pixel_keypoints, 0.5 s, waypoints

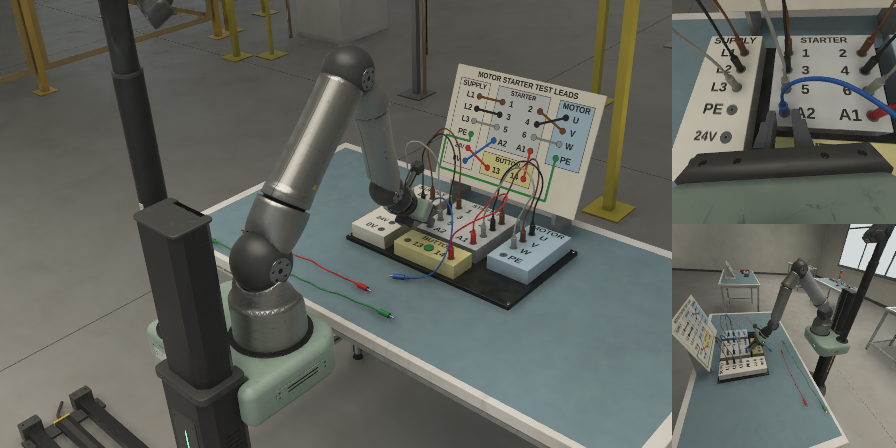R 217 -10 1948, 48 30 83, 80 25 -55, 20. Base. Camera 1888, -7 -87 -49

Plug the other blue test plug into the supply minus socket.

R559411468566464459578473455 B500500500
